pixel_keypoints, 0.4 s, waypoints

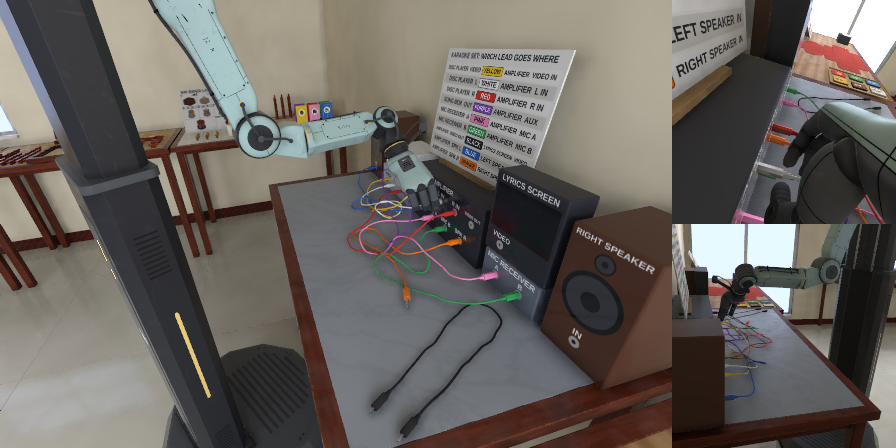R 254 -45 907, 40 77 49, 14 47 -87, 11, tips 23 35 130, 24 77 131, 8 53 88, -13 49 78. Base. Camera 1310, -6 -87 -49

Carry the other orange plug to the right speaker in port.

R576417494586468499592478491t500499499i500501500m500499502r500500501 B500500500
